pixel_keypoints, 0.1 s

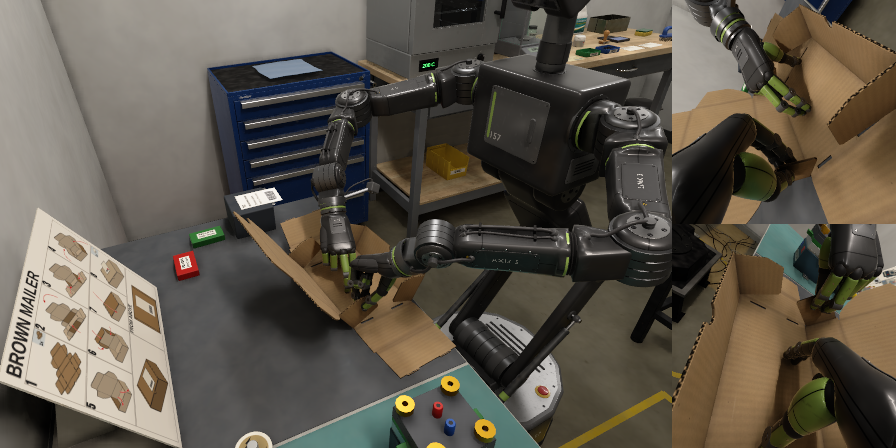R 22 112 1039, 3 86 51, 17 50 -85, 96, tips 14 -17 120, 24 106 124, 7 107 125, -10 40 66, -21 39 59. L 56 155 878, -32 88 35, 56 47 -68, 0, tips 12 -40 124, 23 -51 125, 6 -52 124, -10 -43 56, -22 -41 51. Base. Camera 687, -3 -83 -56

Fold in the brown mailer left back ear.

R506513507504552510512599514t501501501i500499500m495497502r500500500l501500500 L555543517537622516531613516t508469484i497513493m499513493r500501500l501501501
